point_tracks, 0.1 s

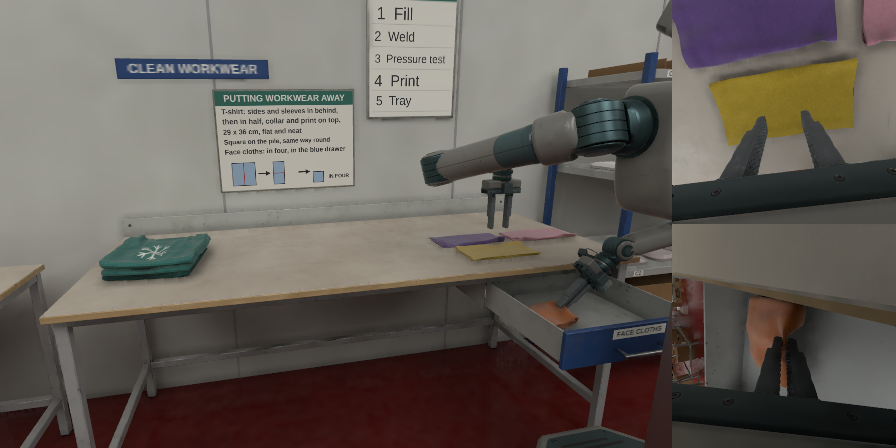R 736 266 1334, -69 72 3, 69 65 32, 8. L 590 4 1494, 1 97 24, 98 -6 19, 49. Base. Camera 1285, -2 -97 -24
0: (587.1, 278.2, 1.331)
1: (558.7, 302.0, 1.330)
2: (563.1, 307.1, 1.339)
10: (499.6, 191.4, 1.465)
11: (505.5, 223.4, 1.500)
12: (488.4, 224.6, 1.487)
base: (0.000, 0.000, 0.000)

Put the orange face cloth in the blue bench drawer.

0: (590.3, 280.8, 1.336)
1: (562.4, 305.1, 1.336)
2: (566.6, 309.7, 1.344)
10: (499.6, 191.4, 1.465)
11: (505.4, 223.4, 1.500)
12: (488.4, 224.6, 1.487)
